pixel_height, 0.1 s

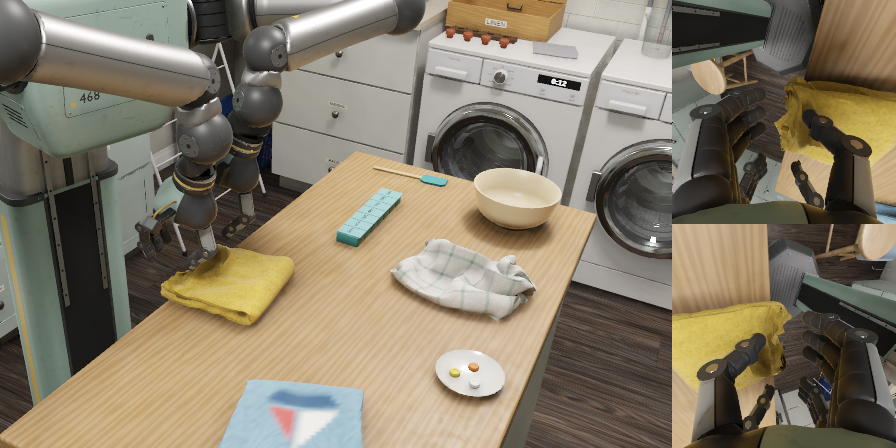R -216 625 971, -26 95 20, -89 -31 34, 40, tips 0 -30 145, 23 28 147, 0 28 147, -23 28 147. L -171 626 1076, -32 95 4, 87 31 -37, 41, tips 0 30 145, 23 -28 146, 0 -28 146, -23 -28 147. Base. Camera 708, 3 50 87, 100 -6 0

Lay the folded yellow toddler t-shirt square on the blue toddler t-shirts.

R187256082501499504501t500500500i500500500m500500500r500500500 L224224080502500503501t500500500i500500500m500500500r500500500 B500500500
